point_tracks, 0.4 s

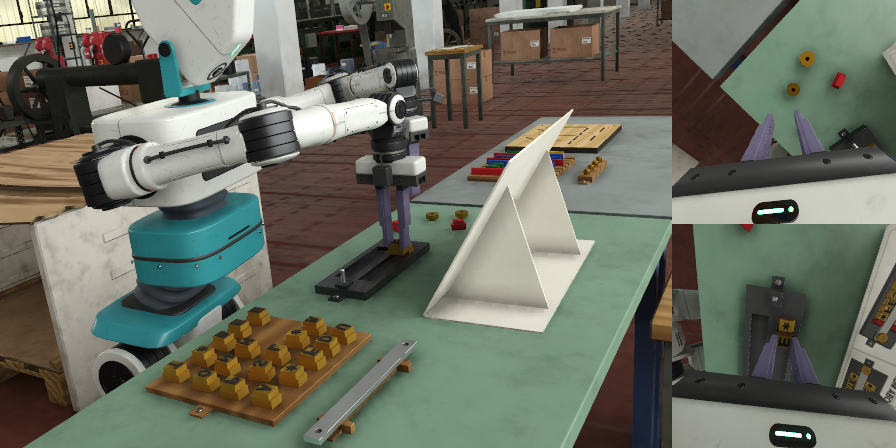R 119 33 1401, 10 95 29, 85 7 -52, 24. L 168 -86 1646, 10 95 30, 43 23 -87, 38. Camera 496, -10 -95 -30
0: (390.7, 180.4, 1.366)
1: (385.6, 238.7, 1.412)
2: (405.7, 240.5, 1.389)
10: (404.1, 134.6, 1.610)
11: (414.4, 188.3, 1.621)
12: (401.5, 183.6, 1.671)

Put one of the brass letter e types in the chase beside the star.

0: (391.6, 184.8, 1.372)
1: (388.5, 242.9, 1.416)
2: (404.5, 244.4, 1.398)
10: (404.0, 134.6, 1.610)
11: (414.4, 188.3, 1.621)
12: (401.4, 183.6, 1.671)
